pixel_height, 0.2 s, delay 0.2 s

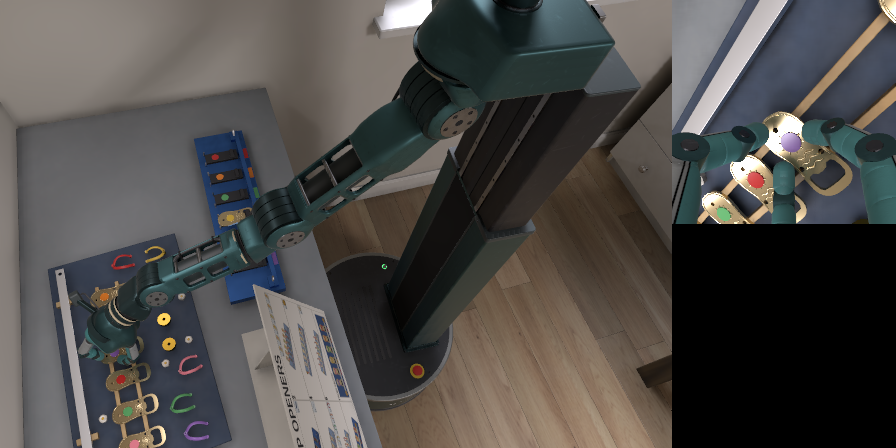R -374 1094 292, -27 95 -15, 82 31 47, 32, tips 0 -23 152, 22 13 154, -22 13 154. Base. Camera 1135, 7 87 49, 100 -9 0

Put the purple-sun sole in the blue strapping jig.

R115345051500500500485t500500500i493496497m507496497 B500500500
